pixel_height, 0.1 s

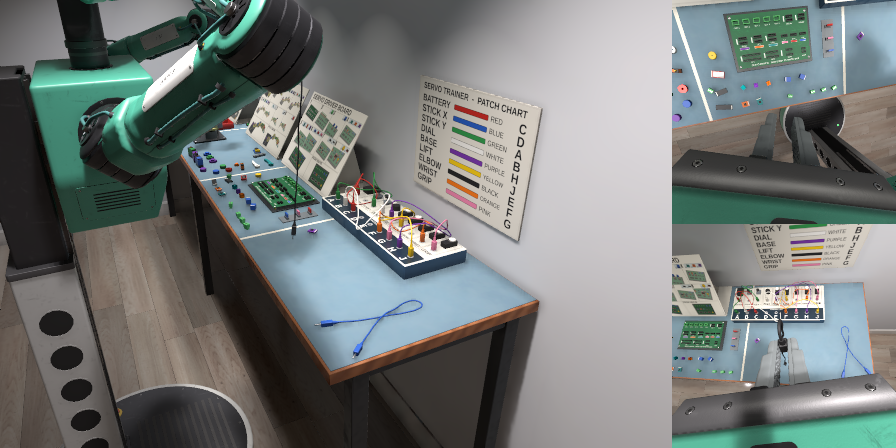R -102 163 1049, 53 74 40, 60 0 -80, 10. L -345 326 1557, 21 97 -13, 12 -16 -98, 19. Base. Camera 669, 0 44 90, 100 0 0

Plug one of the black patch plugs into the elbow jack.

R279064504500500501490 L222092344 B500500500
